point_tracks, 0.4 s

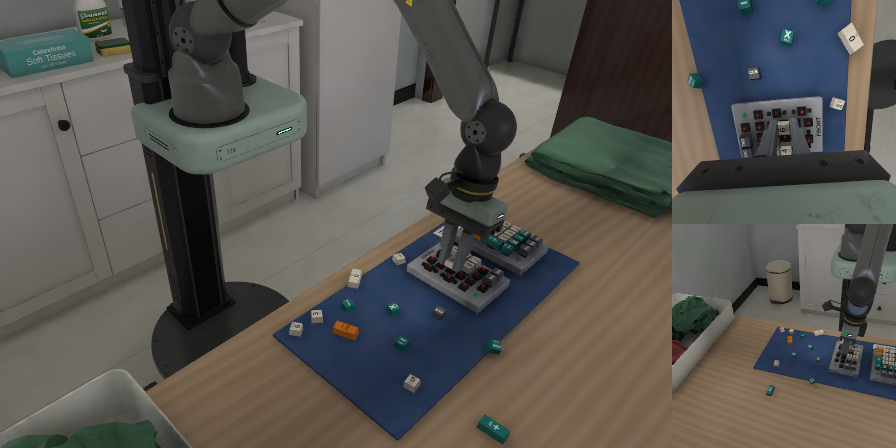R 187 57 880, -13 86 49, -71 -42 57, 16. Base. Camera 596, 2 -82 -57
0: (469.2, 192.0, 0.822)
1: (460.3, 263.4, 0.870)
2: (441.8, 253.1, 0.891)
base: (0.000, 0.000, 0.000)

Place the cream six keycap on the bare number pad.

0: (468.2, 195.0, 0.825)
1: (463.8, 268.1, 0.869)
2: (437.6, 253.6, 0.898)
